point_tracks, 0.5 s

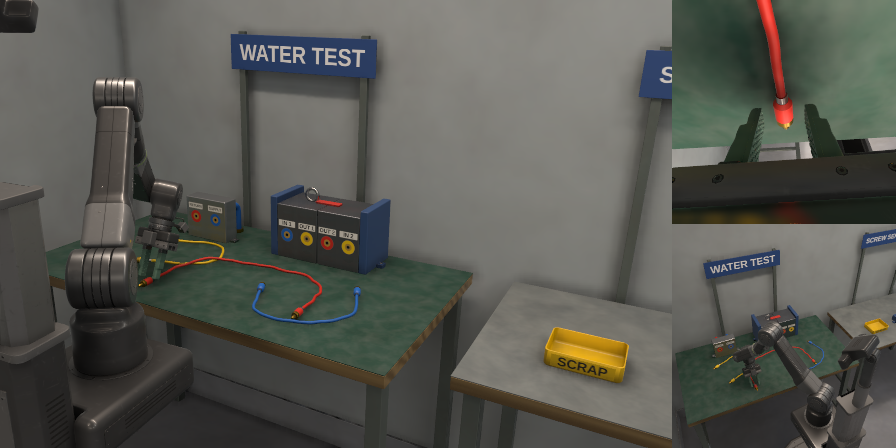R -512 135 1714, -21 98 -7, 90 16 -42, 38. Base. Camera 712, 2 -95 -32
0: (158.5, 229.7, 1.723)
1: (140.5, 270.3, 1.726)
2: (156.8, 274.3, 1.702)
base: (0.000, 0.000, 0.000)

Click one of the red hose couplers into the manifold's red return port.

0: (157.0, 235.5, 1.721)
1: (144.3, 277.5, 1.716)
2: (150.0, 278.9, 1.708)
